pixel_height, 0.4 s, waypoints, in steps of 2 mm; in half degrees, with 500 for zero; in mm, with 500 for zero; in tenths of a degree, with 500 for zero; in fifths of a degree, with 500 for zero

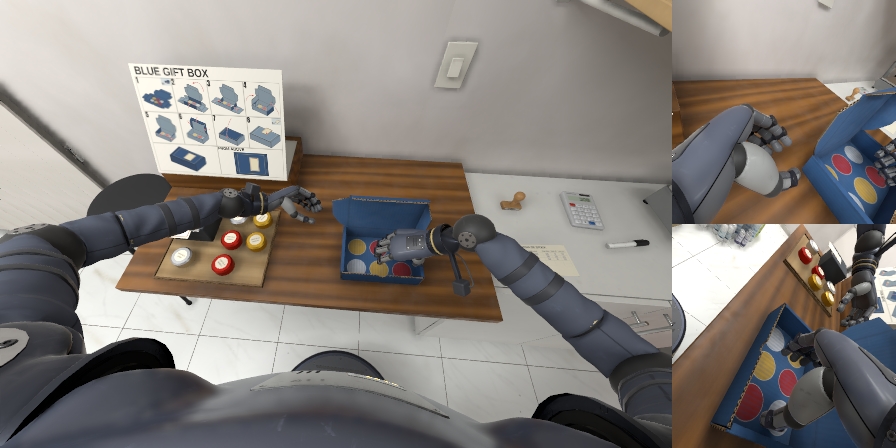R 163 611 278, 3 99 17, -99 1 12, 78, tips 15 0 124, 21 93 126, 4 94 126, -13 94 122, -27 95 107. L -61 581 411, 78 56 -29, -37 3 -93, 29, tips 15 -24 124, 21 -69 125, 4 -68 126, -12 -69 122, -27 -71 109. Base. Head 7 57. Camera 1545, 0 84 54, 100 0 0

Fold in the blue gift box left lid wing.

R390261447500500500499t500500500i500500500m500500500r500500500l500500500 L326204482490466474493t500497500i500502500m500502500r500501500l500500500 B500500500 E500500
